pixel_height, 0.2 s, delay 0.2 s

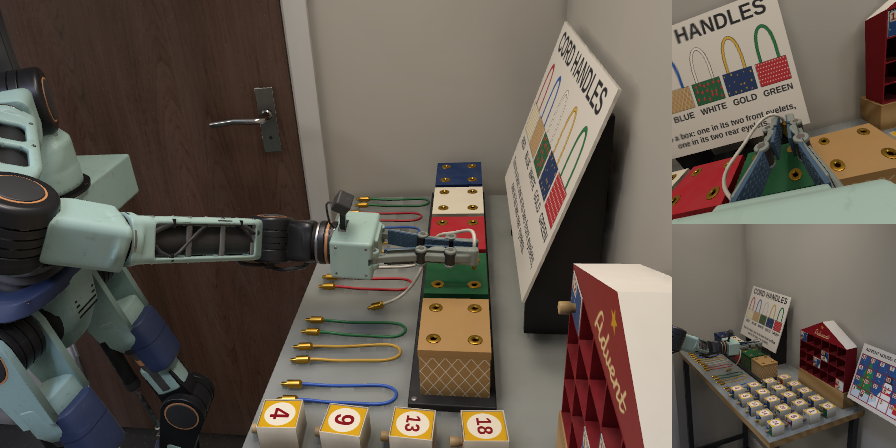R 133 441 745, 98 8 -18, -19 2 -98, 10. Base. Camera 584, -5 45 89, 99 11 0

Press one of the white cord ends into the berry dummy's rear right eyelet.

R463258131500500500490 B500500500
